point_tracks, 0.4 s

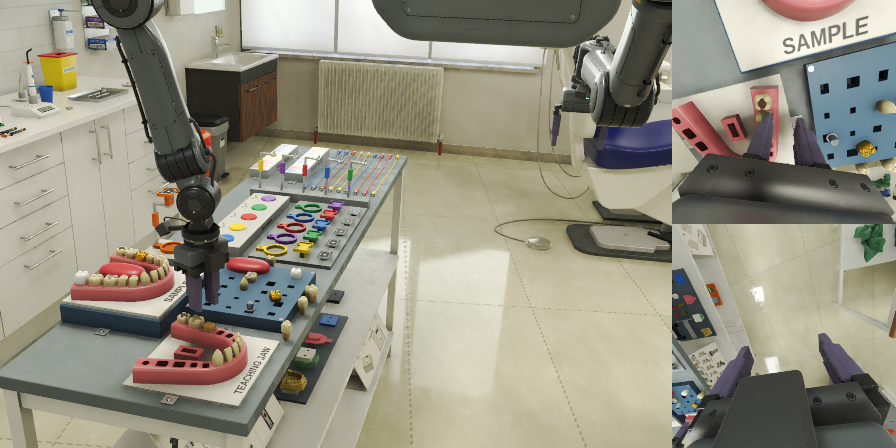R 566 -192 1582, -3 93 37, 97 11 -22, 94. L -254 147 1297, -3 93 37, 62 -27 74, 30. Base. Camera 690, 3 -93 -37
0: (584.4, 89.7, 1.539)
1: (550.9, 138.9, 1.595)
2: (601.8, 143.1, 1.570)
10: (200.2, 242.3, 1.253)
11: (212.6, 295.0, 1.315)
12: (192.7, 304.2, 1.279)
base: (0.000, 0.000, 0.000)

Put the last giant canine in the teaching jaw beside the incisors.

0: (584.5, 89.6, 1.539)
1: (550.9, 138.8, 1.595)
2: (601.8, 143.0, 1.570)
10: (222.1, 225.7, 1.318)
11: (236.1, 279.2, 1.371)
12: (211.5, 282.3, 1.355)
